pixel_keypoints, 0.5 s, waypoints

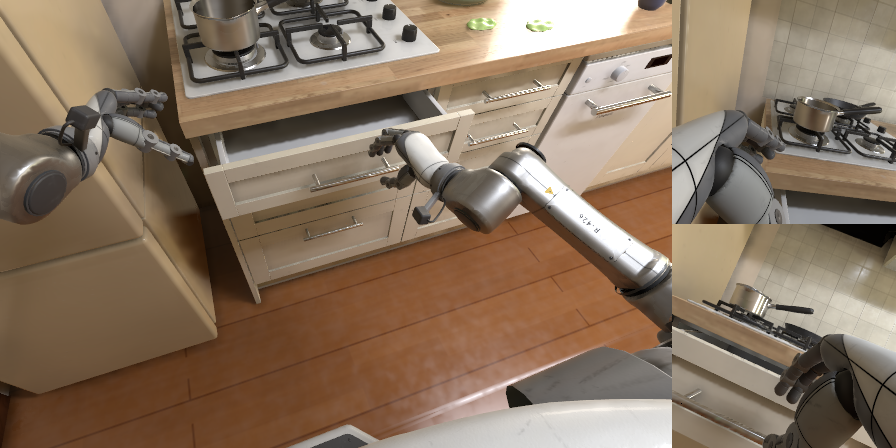R 90 -115 722, -45 9 89, -25 -97 -3, 41, tips 14 22 134, 25 80 136, 7 80 135, -11 80 131. L -253 -149 559, 59 -5 81, 54 77 -34, 104, tips 9 10 133, 25 -112 135, 7 -113 135, -11 -113 131. Camera 1357, 0 -60 -80

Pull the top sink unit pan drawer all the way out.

R581390511546433509539395509t501505500i500495500m500496500r500495500 L246331501
